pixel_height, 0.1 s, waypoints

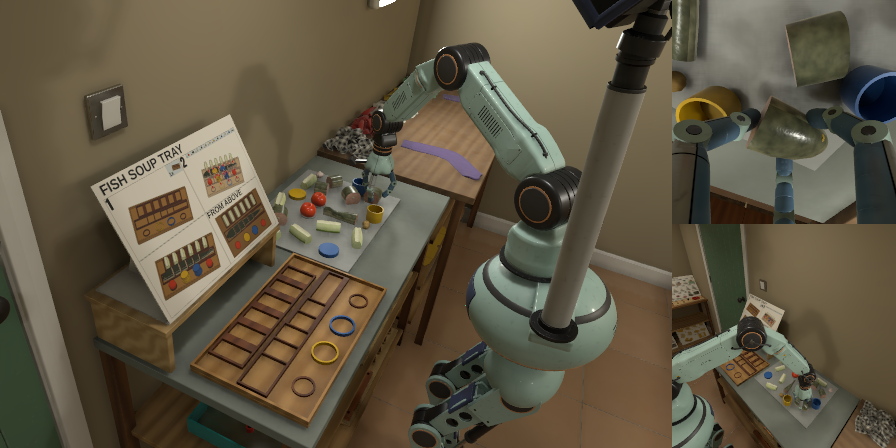R 220 825 1415, 0 100 0, 40 0 92, 49, tips 0 -33 146, 28 16 146, -28 17 146. Base. Camera 885, 6 56 83, 99 -11 0

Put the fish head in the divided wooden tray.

R373184100500490500485t500511497i488493495m513492496 B500500500
